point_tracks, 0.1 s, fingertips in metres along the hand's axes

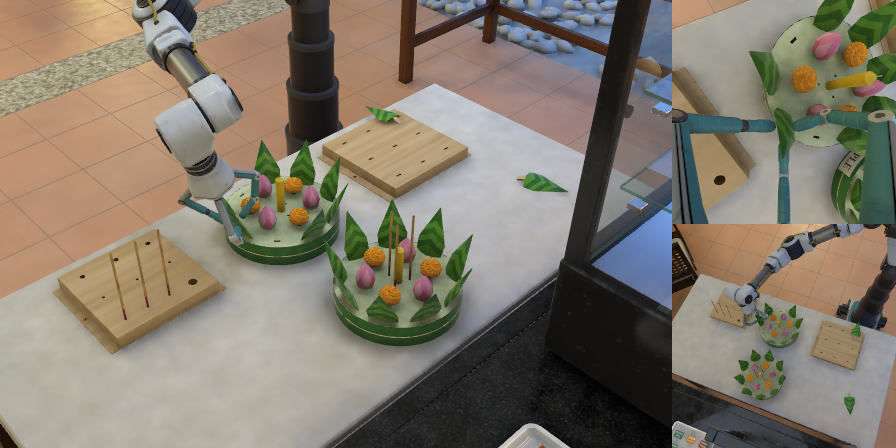R -183 12 1596, 23 57 79, 94 7 -32, 26, tips 0 -19 167, 17 10 168, -17 10 167. Base. Camera 1056, -1 -78 -62
0: (217.3, 191.5, 1.501)
1: (227.8, 228.2, 1.603)
2: (249.8, 230.0, 1.588)
3 thumb: (0.000, -0.019, 0.167)
4 index: (0.017, 0.010, 0.168)
5 middle: (-0.017, 0.010, 0.167)
base: (0.000, 0.000, 0.000)

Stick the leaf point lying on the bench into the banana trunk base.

0: (217.4, 175.3, 1.473)
1: (229.2, 213.3, 1.575)
2: (249.4, 215.0, 1.562)
3 thumb: (0.000, -0.018, 0.167)
4 index: (0.016, 0.009, 0.167)
5 middle: (-0.016, 0.010, 0.167)
